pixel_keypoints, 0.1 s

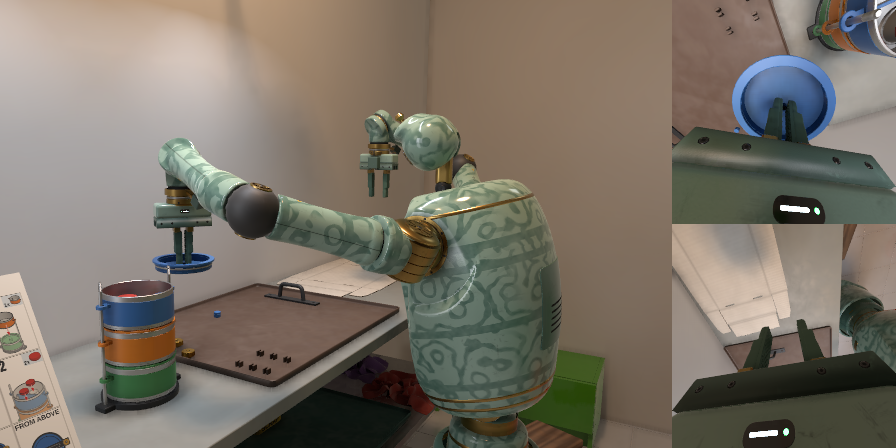R 132 -95 1777, -1 99 14, 87 7 -49, 36. L -319 76 1200, -1 99 14, -91 5 -42, 7. Base. Camera 462, 1 -99 -14

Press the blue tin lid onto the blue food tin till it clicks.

R542395500 L331448461329536461337535461 B500500500
